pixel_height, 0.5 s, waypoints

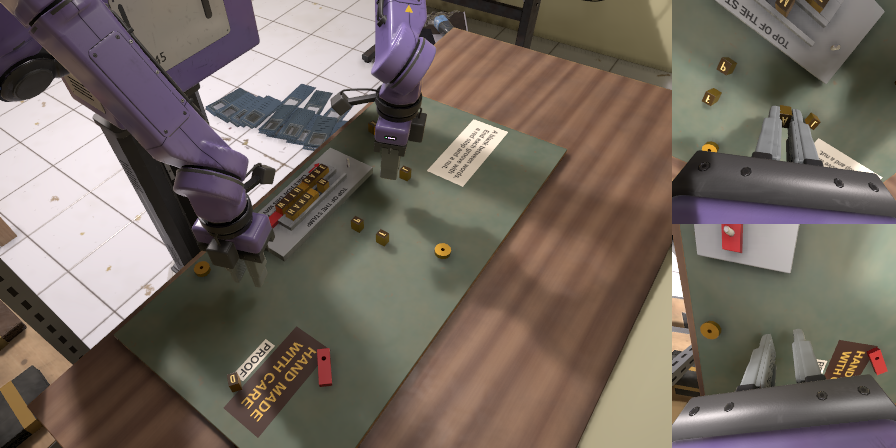R -181 617 436, 0 100 1, 95 0 -30, 24. L 45 603 634, -8 100 2, 25 0 97, 13. Camera 687, -6 76 65, 100 8 0

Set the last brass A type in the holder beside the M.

R228366058499452501500 L331162075503548507493
